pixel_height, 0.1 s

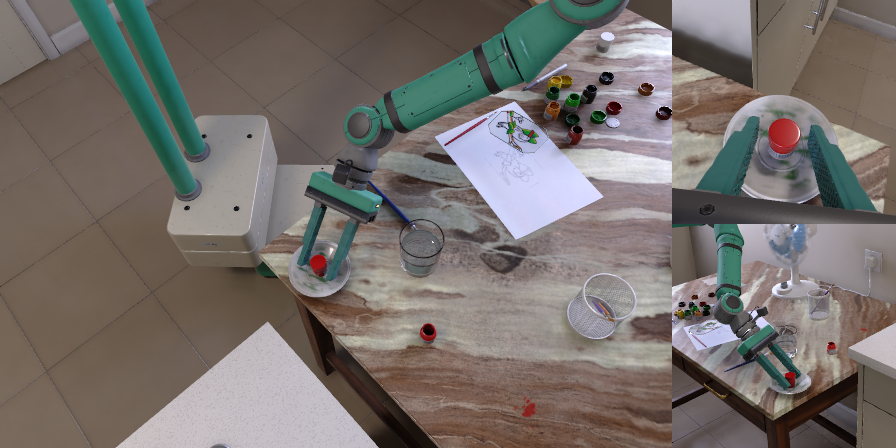R -101 912 463, -39 67 -64, -86 0 52, 52. Camera 944, -6 85 52, 100 7 0

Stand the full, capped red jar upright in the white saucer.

R319260039
